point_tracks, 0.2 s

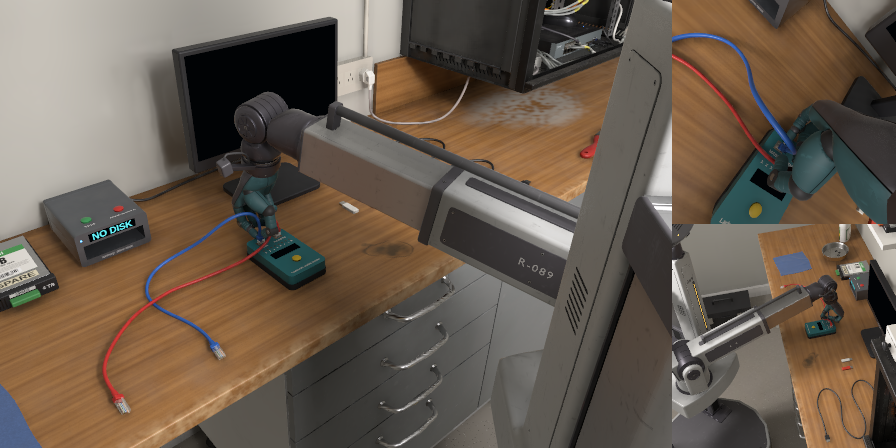R -130 28 1060, 32 93 19, -60 4 80, 6, tips 17 29 103, 18 65 105, 6 36 87, -9 32 78, -18 32 71. Camera 636, 0 -84 -54
0: (238.7, 175.2, 1.037)
1: (266.0, 238.2, 1.050)
2: (258.7, 238.5, 1.071)
3: (0.017, 0.029, 0.103)
4: (0.018, 0.065, 0.105)
5: (0.006, 0.036, 0.087)
6: (-0.009, 0.032, 0.078)
7: (-0.018, 0.032, 0.071)

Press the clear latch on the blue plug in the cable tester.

0: (239.6, 178.2, 1.040)
1: (266.1, 241.3, 1.054)
2: (259.2, 241.3, 1.074)
3: (0.015, 0.031, 0.104)
4: (0.017, 0.066, 0.105)
5: (0.006, 0.037, 0.087)
7: (-0.017, 0.032, 0.071)
